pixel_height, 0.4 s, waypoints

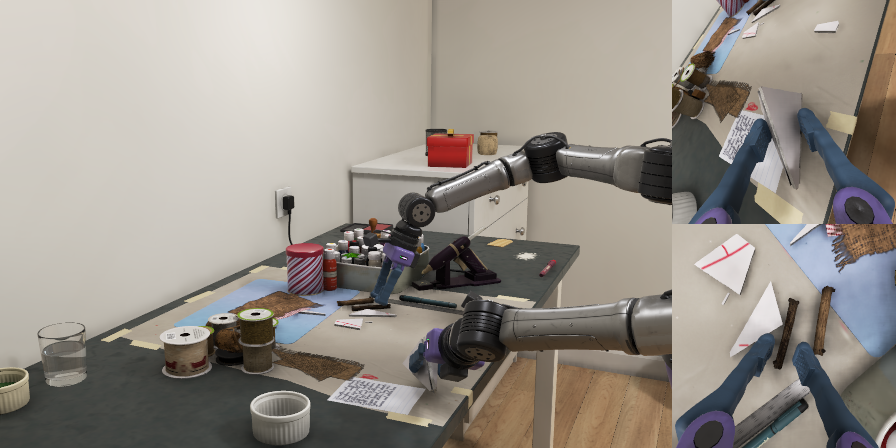R 92 518 1578, -39 92 -7, -18 0 98, 24. L 148 494 1134, -26 57 78, 96 26 13, 33. Camera 550, 0 22 98, 100 2 0

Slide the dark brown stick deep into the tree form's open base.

R379301017500500500496 L422344095540486500499
